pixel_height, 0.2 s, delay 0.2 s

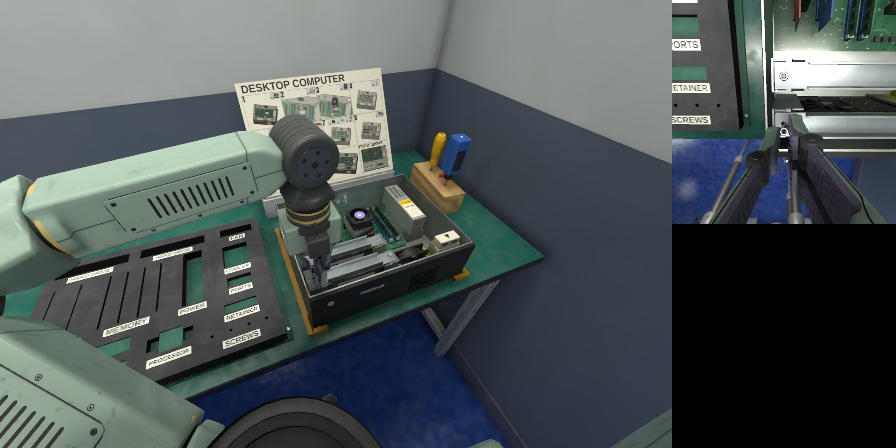R -40 403 289, 0 100 0, 93 0 36, 8. Base. Camera 513, 0 69 72, 100 0 0

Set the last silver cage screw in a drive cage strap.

R313277094500500500492 B500500500
